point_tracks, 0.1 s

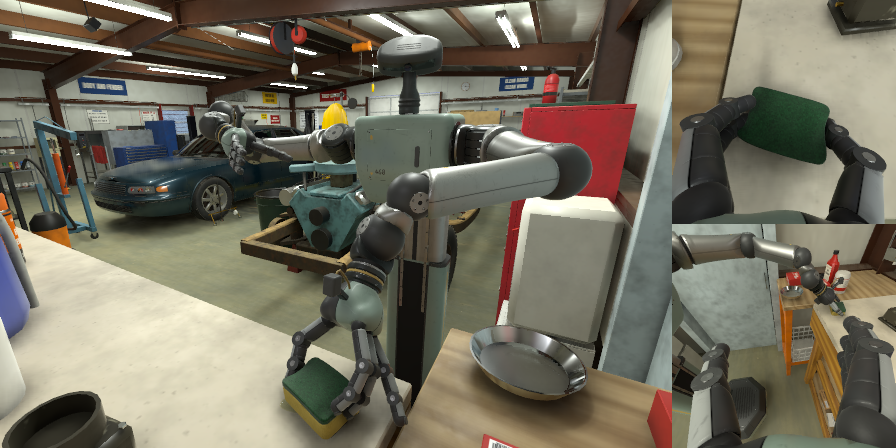R -179 -163 833, 73 49 -48, -63 20 -75, 126, tips 0 -75 145, 23 74 147, 0 74 147, -23 74 147. L -18 216 435, -38 84 -39, -82 -11 56, 79, tips 0 51 145, 23 -40 146, 0 -45 147, -23 -100 131. Camera 355, -2 -96 -29
0: (235.5, 140.3, 0.890)
1: (285.1, 156.8, 0.888)
2: (239.0, 159.8, 0.778)
3: (0.000, -0.075, 0.145)
4: (0.023, 0.074, 0.147)
5: (0.000, 0.074, 0.147)
6: (-0.023, 0.074, 0.147)
10: (353.8, 303.0, 0.482)
11: (292.9, 374.9, 0.462)
12: (353.3, 404.2, 0.407)
13: (0.000, 0.051, 0.145)
14: (0.023, -0.040, 0.146)
15: (0.000, -0.045, 0.147)
16: (-0.023, -0.100, 0.131)

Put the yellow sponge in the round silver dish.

0: (235.1, 140.4, 0.890)
1: (284.7, 156.9, 0.888)
2: (238.5, 160.0, 0.778)
10: (331.8, 301.7, 0.489)
11: (274.7, 374.4, 0.465)
12: (322.2, 398.5, 0.418)
13: (0.000, 0.047, 0.145)
14: (0.023, -0.038, 0.146)
15: (0.000, -0.040, 0.147)
